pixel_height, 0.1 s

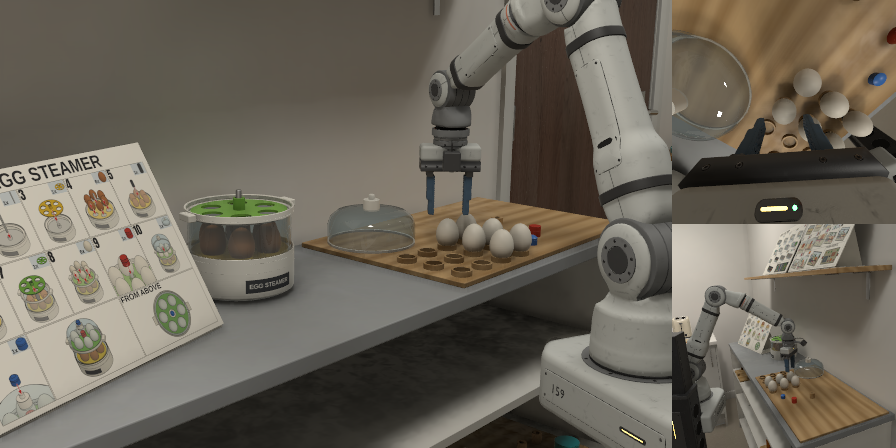R 214 386 1725, 0 100 -1, 100 0 -2, 54. Base. Camera 477, 0 24 97, 100 0 0

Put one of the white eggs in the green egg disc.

R447211083500500500500 B500500500
